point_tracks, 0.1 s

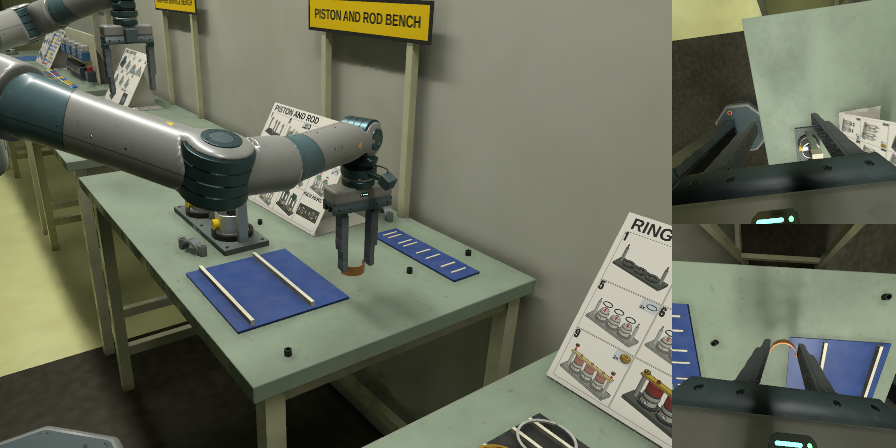R 41 76 1185, -1 92 39, -88 17 -44, 50. L -567 -382 1632, -1 92 38, 82 -21 54, 100. Base. Camera 604, 1 -92 -38
0: (356.6, 205.0, 1.139)
1: (369.7, 256.8, 1.200)
2: (339.9, 263.8, 1.170)
10: (126.8, 41.4, 1.586)
11: (153.1, 84.4, 1.664)
12: (110.1, 88.0, 1.599)
base: (0.000, 0.000, 0.000)

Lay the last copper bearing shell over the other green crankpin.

0: (356.5, 205.0, 1.139)
1: (367.6, 257.3, 1.199)
2: (342.0, 263.3, 1.172)
10: (126.9, 41.5, 1.587)
11: (153.2, 84.5, 1.665)
12: (110.2, 88.1, 1.600)
base: (-0.022, 0.046, -0.001)
